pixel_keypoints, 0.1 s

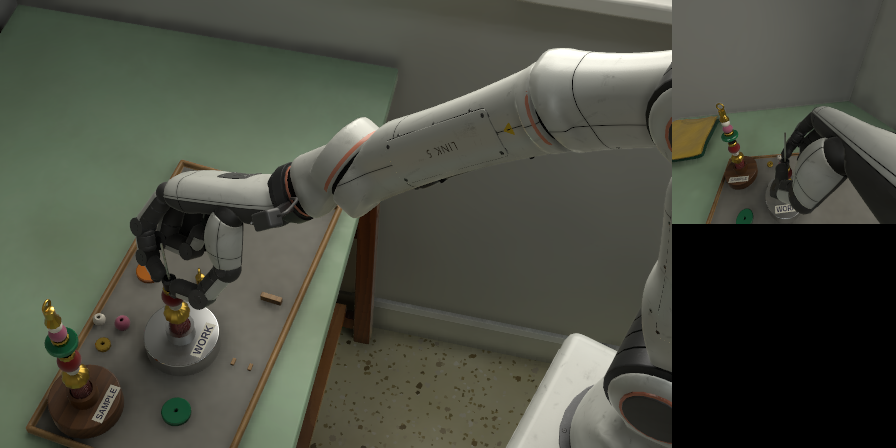R -198 72 1193, -44 79 42, -75 -58 32, 4, tips 26 48 155, 26 81 157, 9 64 91, -14 60 81, -31 59 73. Base. Camera 1144, 0 -59 -80

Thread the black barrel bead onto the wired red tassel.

R369468499338602499322580500t500498499i500502499m500500501r500500501l501500500 B500500500
